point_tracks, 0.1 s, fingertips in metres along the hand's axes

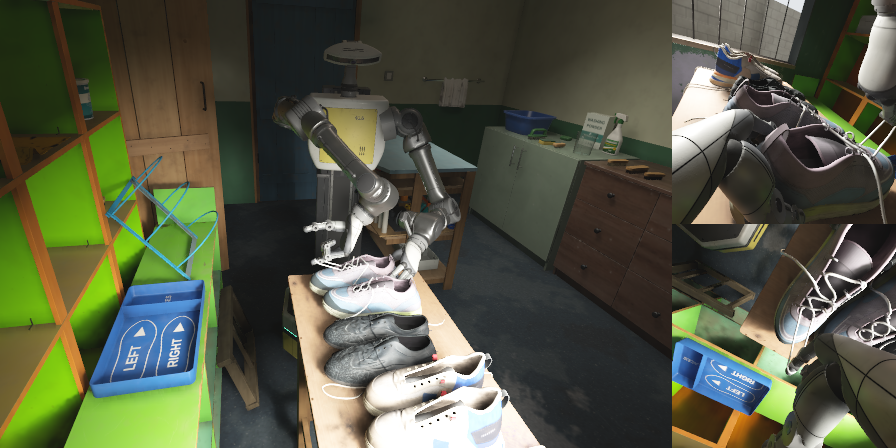R -65 57 1046, -98 21 -5, 17 91 39, 59, tips 10 0 134, 16 103 135, 7 47 80, -11 43 71. L 133 161 1152, -80 58 17, -11 -41 90, 66, tips 11 -7 134, 28 -89 135, 9 -90 135, -10 -93 131. Base. Camera 869, 5 -90 -43
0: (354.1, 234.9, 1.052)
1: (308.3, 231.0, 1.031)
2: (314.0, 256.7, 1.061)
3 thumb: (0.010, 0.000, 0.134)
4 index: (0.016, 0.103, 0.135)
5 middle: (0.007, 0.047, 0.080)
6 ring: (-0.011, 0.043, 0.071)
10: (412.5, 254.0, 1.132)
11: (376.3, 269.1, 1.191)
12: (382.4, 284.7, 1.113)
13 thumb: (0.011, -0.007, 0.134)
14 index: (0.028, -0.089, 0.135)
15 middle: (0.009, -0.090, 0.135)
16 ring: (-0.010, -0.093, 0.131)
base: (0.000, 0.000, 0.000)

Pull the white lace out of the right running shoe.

0: (353.0, 235.5, 1.050)
1: (307.3, 232.0, 1.028)
2: (312.6, 256.8, 1.057)
4 index: (0.016, 0.098, 0.136)
5 middle: (0.007, 0.048, 0.080)
10: (413.0, 259.3, 1.140)
11: (377.7, 275.3, 1.194)
12: (382.8, 288.7, 1.130)
13 thumb: (0.017, -0.057, 0.122)
14 index: (0.023, -0.059, 0.129)
15 middle: (0.006, -0.071, 0.131)
16 ring: (-0.011, -0.086, 0.131)
